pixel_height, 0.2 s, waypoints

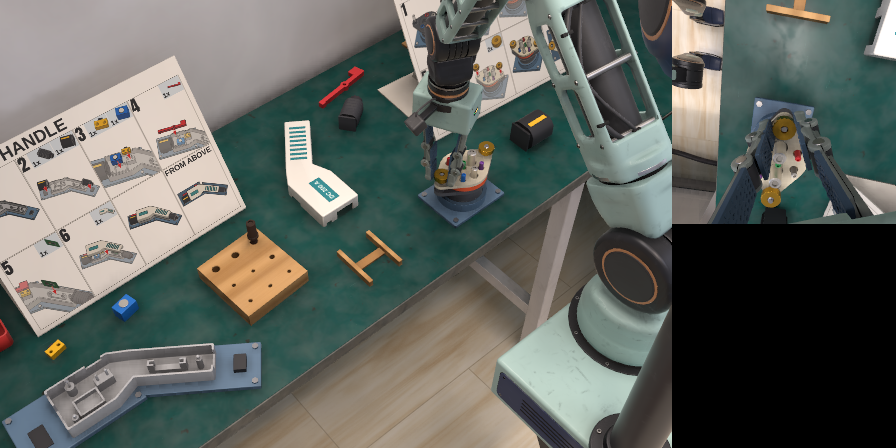R 137 1009 970, 0 100 0, -90 0 44, 26. Base. Camera 1116, -3 76 65, 100 4 0

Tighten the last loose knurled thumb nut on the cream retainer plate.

R440169107500561501498 B500500500
